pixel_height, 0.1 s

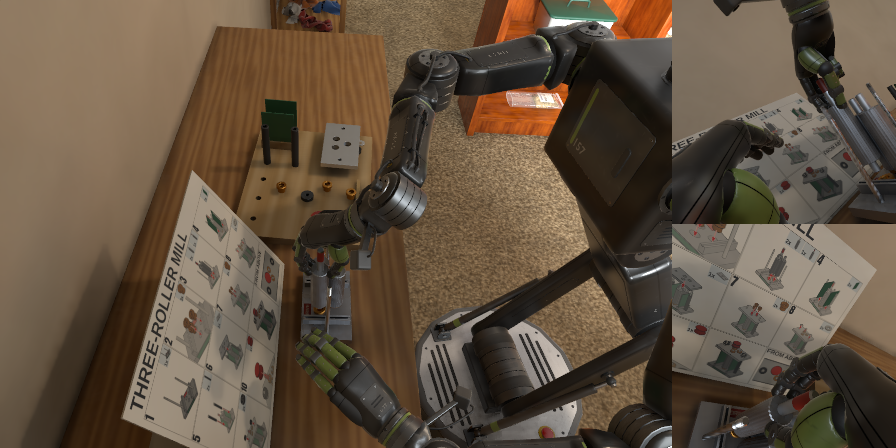R 9 680 503, 0 100 -1, -94 1 35, 23, tips 15 29 124, 24 66 125, 5 67 125, -10 43 56, -22 42 51. L 29 733 357, -54 60 59, 48 80 -36, 96, tips 15 12 123, 21 -106 124, 4 -106 125, -13 -107 122, -28 -104 102. Base. Camera 839, 4 74 67, 100 -5 0

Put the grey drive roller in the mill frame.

R320270152500500500485t504532486i498482494m500484493r500499500l500500500 L330361107t500500500i500500500m500500500 B500500500
